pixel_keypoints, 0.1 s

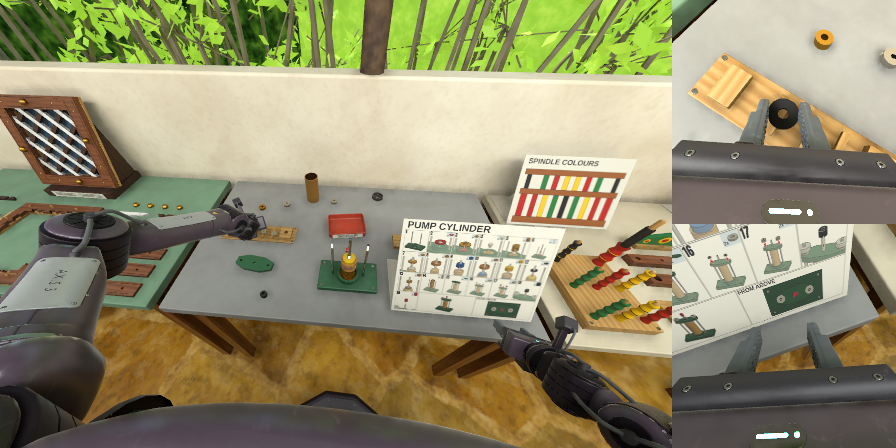R 452 272 580, 25 -1 97, 94 26 -23, 50. L -333 8 884, -28 -1 96, 92 -30 26, 32. Base. Camera 710, 0 -67 -74

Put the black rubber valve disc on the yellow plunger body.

R702696500658648500688663500 L417501464425499468415502473 B500500500
